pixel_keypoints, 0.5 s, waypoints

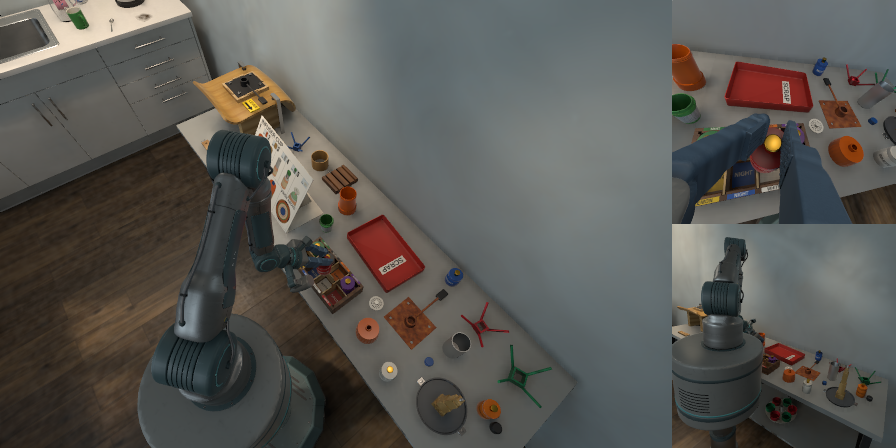R -31 126 1168, 72 14 68, 31 82 -49, 19. Base. Camera 2090, 2 -53 -85

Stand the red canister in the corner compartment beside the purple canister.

R473576496499581486501590493 B500500500
